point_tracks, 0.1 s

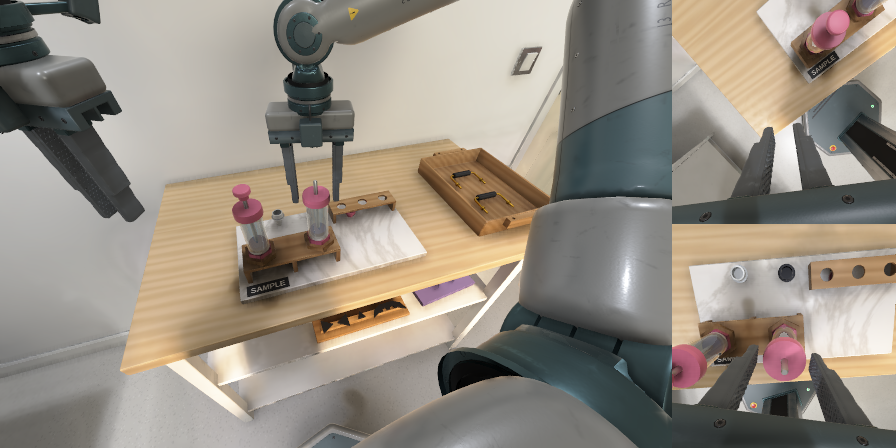R -39 -58 507, 0 71 71, 100 -5 6, 66. L -279 -21 338, 0 71 71, 98 15 -15, 24. Base. Camera 1392, 0 -71 -70
0: (310.8, 134.0, 0.422)
1: (292.2, 193.9, 0.504)
2: (336.9, 192.0, 0.509)
10: (45.4, 112.7, 0.253)
11: (133.0, 208.7, 0.335)
12: (103.6, 204.0, 0.342)
base: (0.000, 0.000, 0.000)

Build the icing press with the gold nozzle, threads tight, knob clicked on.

0: (311.0, 134.6, 0.422)
1: (296.0, 202.8, 0.487)
2: (331.9, 185.1, 0.526)
10: (45.0, 112.5, 0.253)
11: (132.7, 208.7, 0.335)
12: (103.3, 204.0, 0.341)
